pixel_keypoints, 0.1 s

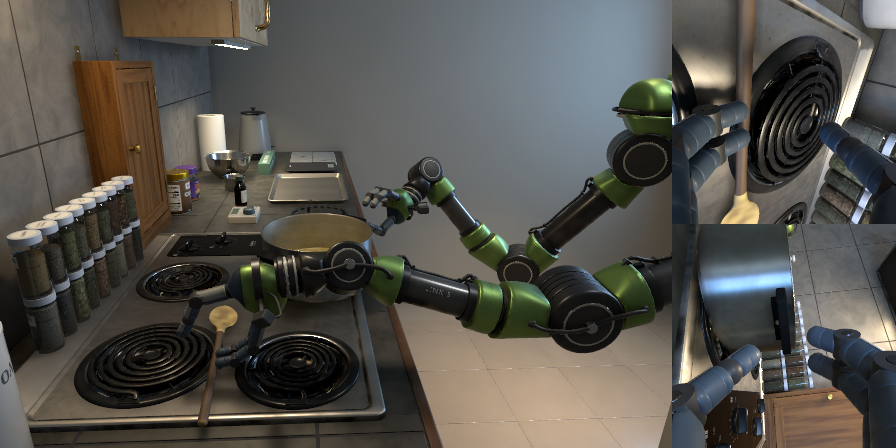R 82 -23 1102, -68 19 -71, 4 -96 -29, 35, tips 0 -27 146, 12 26 147, -12 26 147. L -193 176 694, -71 69 12, -68 -64 -35, 53, tips 0 36 145, 12 -35 147, -12 -33 146. Camera 441, 0 -94 -33

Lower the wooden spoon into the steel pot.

R563472500533504501534465499t500500500i500500499m500500499 L427608473348669471390714475t500501500i500495501m500493501
